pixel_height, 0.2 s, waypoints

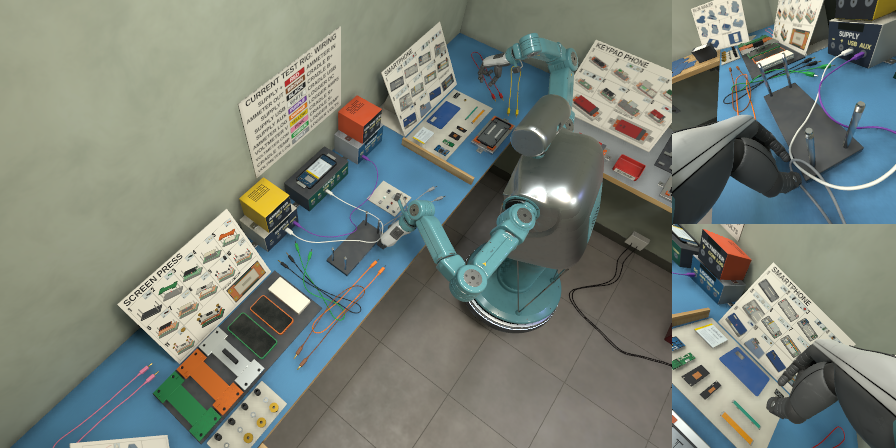R 591 1253 1456, -2 100 -3, -83 0 56, 11, tips 15 28 124, 15 65 125, 6 44 75. L 163 1449 846, -16 91 39, 62 -21 75, 10, tips 16 -30 125, 16 -65 125, 7 -44 74. Base. Camera 1474, -1 85 53, 100 1 0

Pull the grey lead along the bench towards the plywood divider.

R485081221500500500501t500499500i499500500m500500500 L382237025500500500493t500495500i500504500m500500500 B500500500
